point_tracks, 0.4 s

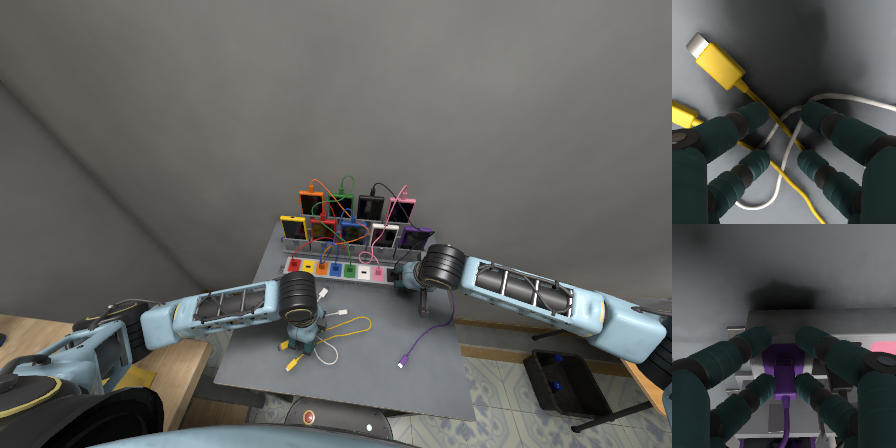R 205 157 621, 4 35 94, -99 -10 8, 14, tips 19 -15 131, 19 15 131, -19 14 131, -19 -13 131. L -67 275 563, 0 67 75, 32 -71 63, 19, tips 19 18 131, 19 -18 131, -19 -18 131, -19 18 131. Base. Camera 622, 0 -67 -74
0: (423.3, 273.7, 0.509)
1: (415.2, 280.4, 0.620)
2: (402.7, 279.0, 0.623)
3: (0.019, -0.015, 0.131)
4: (0.019, 0.015, 0.131)
5: (-0.019, 0.014, 0.131)
6: (-0.019, -0.013, 0.131)
10: (303.2, 315.1, 0.474)
11: (311.4, 324.5, 0.575)
12: (305.1, 340.5, 0.551)
13: (0.019, 0.018, 0.131)
14: (0.019, -0.018, 0.131)
15: (-0.019, -0.018, 0.131)
16: (-0.019, 0.018, 0.131)
base: (0.000, 0.000, 0.000)

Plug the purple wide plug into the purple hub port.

0: (423.8, 271.7, 0.506)
1: (416.7, 279.0, 0.616)
2: (401.8, 277.3, 0.619)
3: (0.019, -0.019, 0.131)
4: (0.019, 0.019, 0.131)
5: (-0.019, 0.017, 0.131)
6: (-0.019, -0.016, 0.131)
10: (303.3, 315.1, 0.474)
11: (311.4, 324.4, 0.576)
12: (305.2, 340.3, 0.551)
15: (-0.019, -0.019, 0.132)
16: (-0.019, 0.017, 0.131)
